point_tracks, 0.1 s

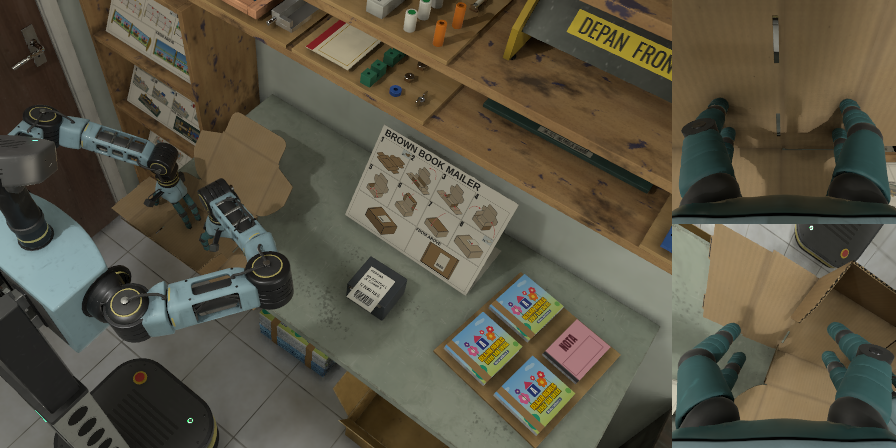R -283 52 1703, -1 53 85, -99 -14 7, 90, tips 19 -53 131, 19 53 131, -19 53 132, -19 -54 131. L -463 -43 1879, -4 58 82, -80 -51 32, 112, tips 19 66 131, 19 -66 131, -19 -66 131, -19 66 131. Base. Camera 1541, 4 -58 -82
0: (221.1, 218.1, 1.602)
1: (247.8, 245.6, 1.699)
2: (207.0, 239.6, 1.707)
3: (0.019, -0.053, 0.131)
4: (0.019, 0.053, 0.131)
5: (-0.019, 0.053, 0.132)
6: (-0.019, -0.054, 0.131)
10: (168.6, 182.4, 1.781)
11: (159.5, 197.1, 1.900)
12: (192.1, 219.9, 1.858)
13: (0.019, 0.066, 0.131)
14: (0.019, -0.066, 0.131)
15: (-0.019, -0.066, 0.131)
16: (-0.019, 0.066, 0.131)
base: (0.000, 0.000, 0.000)

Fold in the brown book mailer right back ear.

0: (217.8, 216.7, 1.605)
1: (243.0, 248.7, 1.695)
2: (207.5, 232.6, 1.721)
3: (0.019, -0.052, 0.131)
5: (-0.019, 0.053, 0.131)
6: (-0.019, -0.053, 0.131)
10: (168.9, 184.2, 1.788)
11: (159.7, 198.6, 1.907)
12: (192.0, 221.6, 1.865)
13: (0.019, 0.065, 0.131)
14: (0.019, -0.065, 0.132)
15: (-0.019, -0.065, 0.131)
16: (-0.019, 0.064, 0.132)
